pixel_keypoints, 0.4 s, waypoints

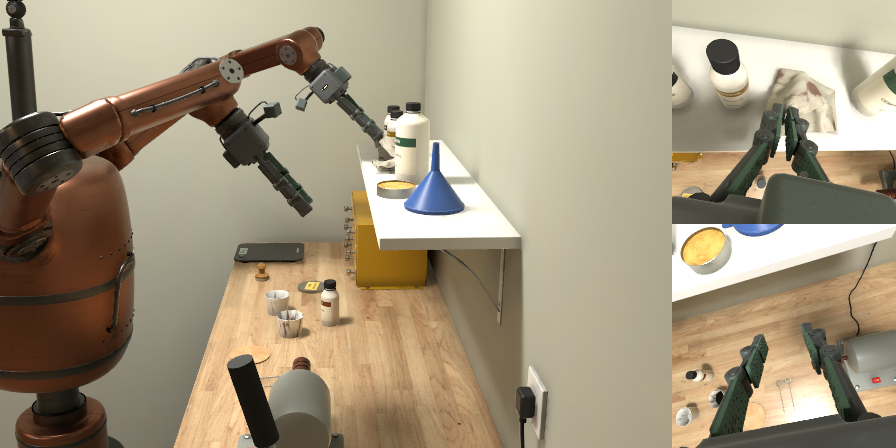R -67 -45 1472, 65 73 23, 2 28 -96, 48. L 90 -220 1834, 70 71 6, -20 28 -94, 7. Camera 811, -1 -96 -28

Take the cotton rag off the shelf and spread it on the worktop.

R452329576492386573495395580 L502304514535359513537356516
